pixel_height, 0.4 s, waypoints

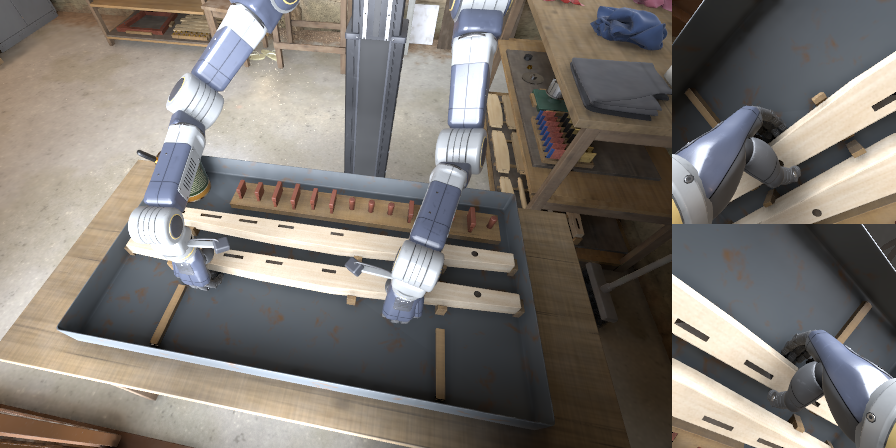R -286 698 410, 13 70 70, -12 71 -69, 60, tips 15 11 124, 21 89 125, 4 84 125, -13 90 121, -27 88 108. L 122 698 336, 12 70 70, 12 -71 69, 60, tips 15 -11 124, 21 -88 125, 4 -84 125, -12 -89 121, -27 -88 109. Base. Camera 744, -1 80 59, 100 1 0

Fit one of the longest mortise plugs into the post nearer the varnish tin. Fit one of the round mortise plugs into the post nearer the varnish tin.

R211260074489500502496t500501500i500494500m500498500r500493501l499496501 L393290072489500502496t500500500i500505501m500502500r500505501l499503500 B500500500
